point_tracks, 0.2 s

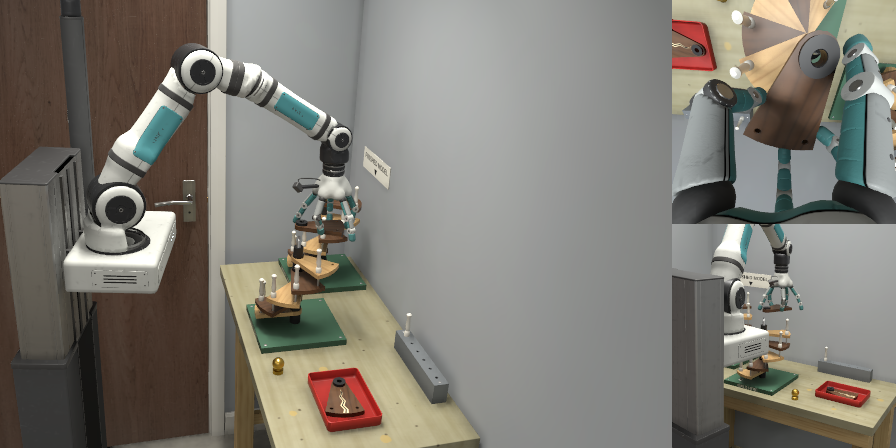R -16 4 1831, -6 92 38, 55 -29 78, 77, tips 0 -43 146, 93 -31 144, 29 40 146, -27 38 146, -89 -29 145. Base. Camera 1017, 7 -92 -38
0: (331.8, 183.0, 1.785)
1: (319.2, 229.6, 1.793)
2: (339.0, 219.3, 1.868)
3: (0.000, -0.043, 0.146)
4: (0.093, -0.031, 0.144)
5: (0.029, 0.040, 0.146)
6: (-0.027, 0.038, 0.146)
7: (-0.089, -0.029, 0.145)
base: (0.000, 0.000, 0.000)

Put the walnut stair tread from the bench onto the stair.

0: (329.8, 187.6, 1.795)
1: (318.8, 233.0, 1.810)
2: (335.6, 224.2, 1.873)
3: (0.000, -0.025, 0.140)
5: (0.016, 0.024, 0.142)
6: (-0.014, 0.025, 0.142)
